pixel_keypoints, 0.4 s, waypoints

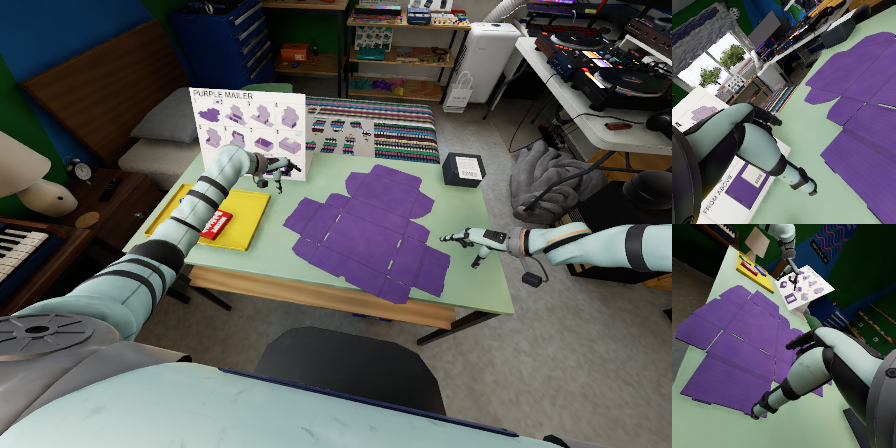R 318 71 581, -22 51 83, -71 -67 22, 61, tips 13 -11 103, 13 89 104, 5 37 62. L -152 -145 736, 23 48 85, -59 76 -27, 61, tips 13 11 103, 13 -89 104, 5 -36 63. Base. Head 10 52. Camera 640, -1 -57 -82

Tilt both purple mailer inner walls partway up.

R660507497634556499610527496t500500500i501500500m500500501 L437392494444448494462418497t500500500i500500500m500500500 B491495507
